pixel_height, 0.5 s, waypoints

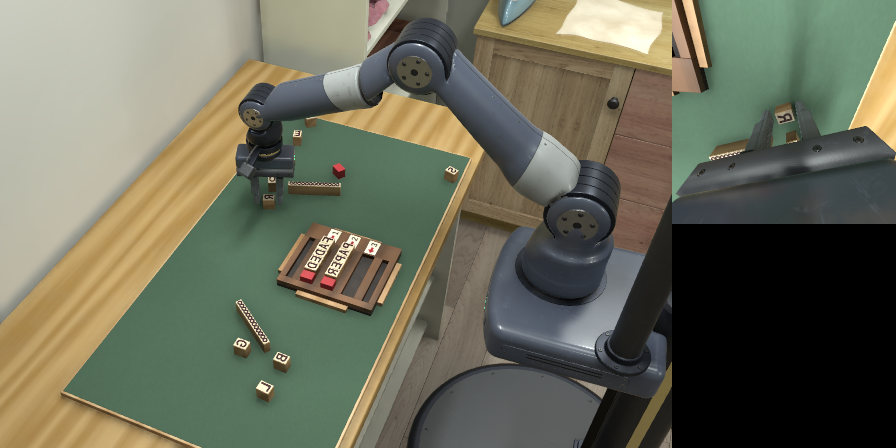R -130 1037 1142, 0 100 0, -100 0 3, 35. Base. Camera 1079, 0 70 72, 100 -1 0

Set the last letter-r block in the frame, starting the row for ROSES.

R267197040500500500475 B500500500
